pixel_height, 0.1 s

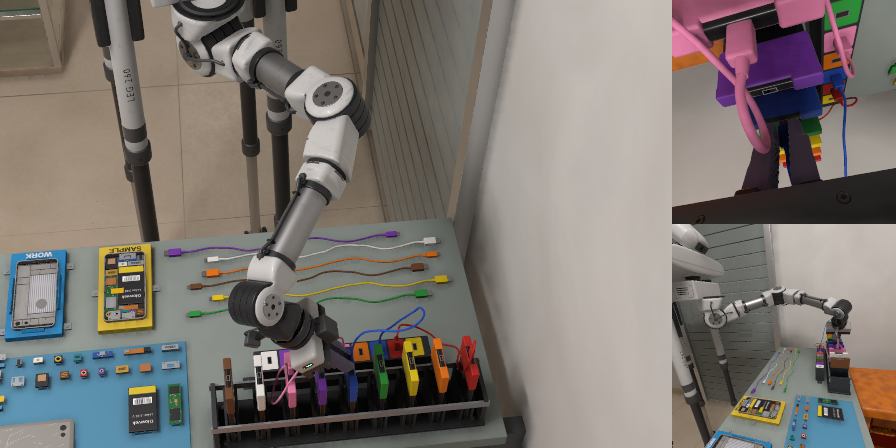R 50 1442 913, 60 79 8, -12 -1 99, 11. Base. Camera 1624, 2 77 64, 100 -3 0

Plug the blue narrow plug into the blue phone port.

R343363171501500501489
